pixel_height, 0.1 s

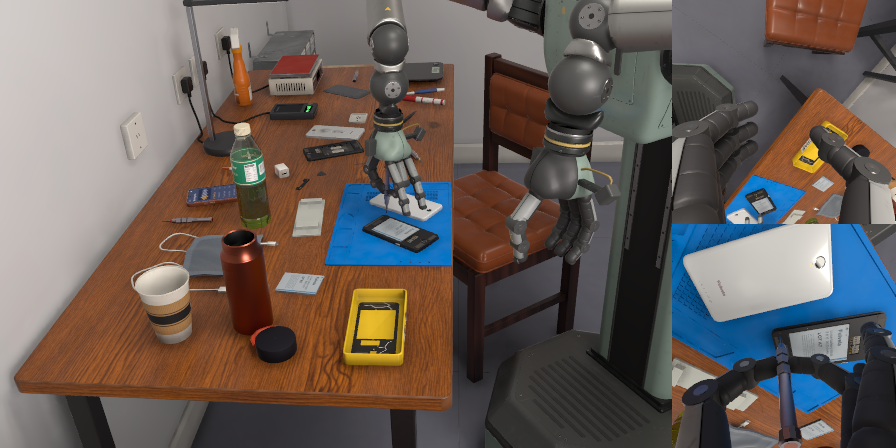R 50 704 1348, -7 100 -6, 64 0 -77, 5, tips 0 -13 129, 23 81 144, 0 10 131, -23 81 144. L 245 553 862, -16 98 -8, -90 -18 -40, 52, tips 0 36 145, 23 -34 146, 0 -34 146, -23 -34 146. Base. Camera 770, -4 49 87, 100 8 0

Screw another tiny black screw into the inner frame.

R387193065499441499495t500522483i500501500m500467467r500501500 L541247216500500500499t500500500i500500500m500500500r500500500 B500500500
